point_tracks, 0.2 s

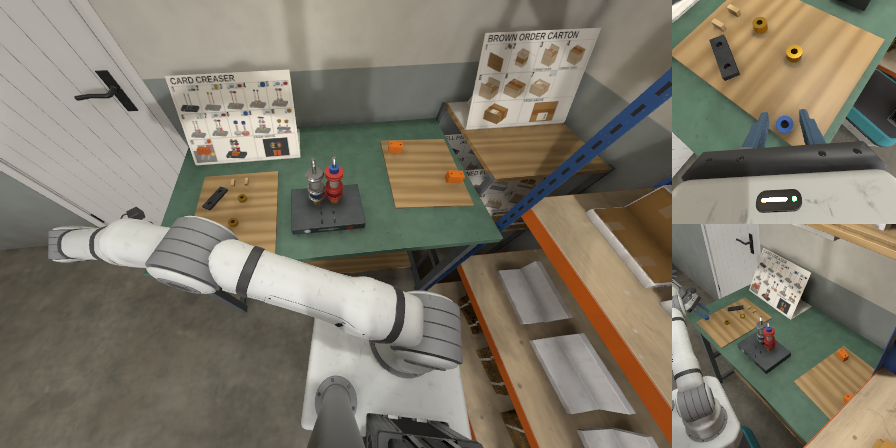R -451 45 673, 45 1 89, 72 58 -37, 43. Base. Camera 646, 0 -53 -85
0: (135.3, 240.1, 0.566)
1: (180.2, 231.7, 0.685)
2: (190.1, 244.5, 0.662)
base: (0.000, 0.000, 0.000)

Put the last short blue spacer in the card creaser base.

0: (134.8, 240.4, 0.567)
1: (179.6, 231.9, 0.686)
2: (189.6, 244.7, 0.662)
